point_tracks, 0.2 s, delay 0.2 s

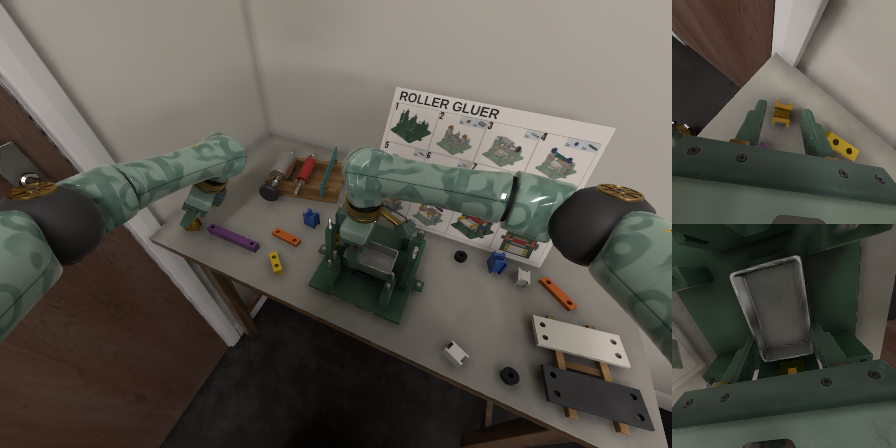R 50 55 598, 0 65 76, -43 68 -59, 63. L -351 -23 669, -62 54 57, -5 -75 66, 43. Base. Head 0 49. Camera 536, 0 -66 -75
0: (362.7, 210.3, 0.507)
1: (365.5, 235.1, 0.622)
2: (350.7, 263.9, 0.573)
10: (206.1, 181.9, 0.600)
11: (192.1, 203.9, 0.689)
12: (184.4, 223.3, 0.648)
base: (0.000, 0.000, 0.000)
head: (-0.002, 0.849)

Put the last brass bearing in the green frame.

0: (362.1, 214.3, 0.515)
1: (364.2, 239.7, 0.628)
2: (351.4, 264.9, 0.584)
10: (210.1, 190.2, 0.618)
11: (196.0, 210.6, 0.707)
12: (188.7, 229.8, 0.666)
